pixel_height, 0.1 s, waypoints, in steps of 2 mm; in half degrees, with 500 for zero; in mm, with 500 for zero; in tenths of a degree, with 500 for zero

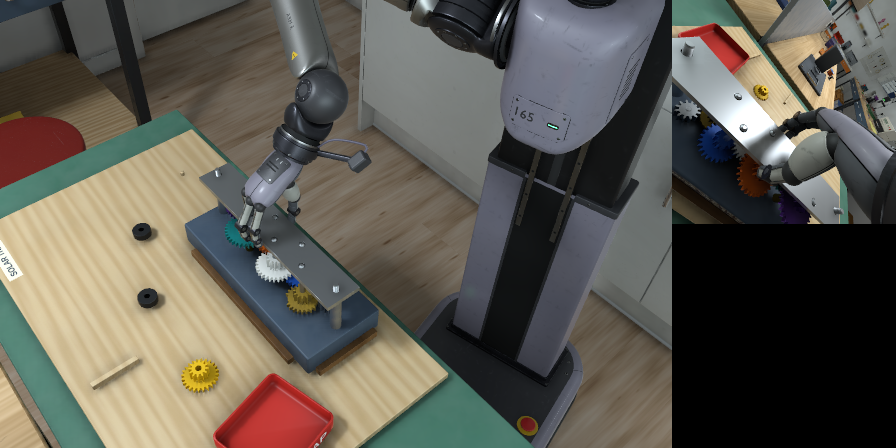R -84 734 667, -1 100 0, -78 0 -63, 49, tips 13 9 105, 20 70 105, 5 70 105, -8 34 53. Base. Camera 1730, 0 74 68, 100 -1 0

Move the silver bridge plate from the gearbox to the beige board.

R273226499500500500485t502530493i499485498m500485497r500500497 B500500500
